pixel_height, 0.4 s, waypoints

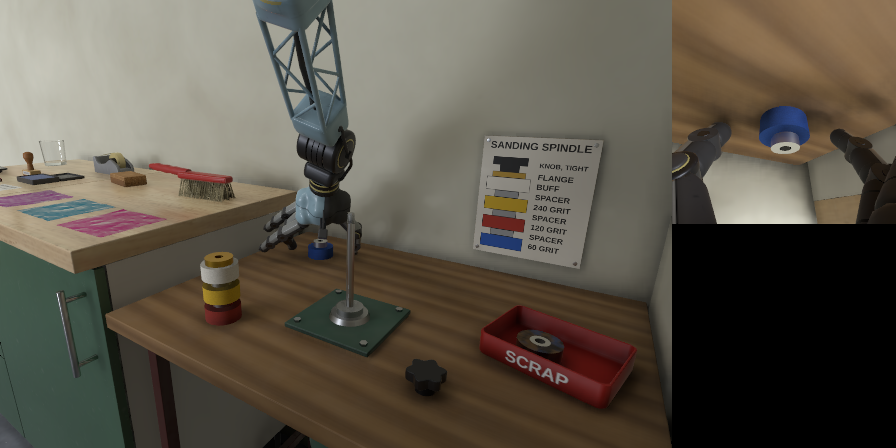R -33 306 878, -6 86 51, -100 -7 0, 117, tips 0 -74 176, 30 125 157, 0 66 178, -30 124 157. Base. Camera 335, 0 28 96, 100 0 0

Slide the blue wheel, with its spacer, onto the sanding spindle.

R320244028500500500471t500513500i500500500m500482500 B500500500
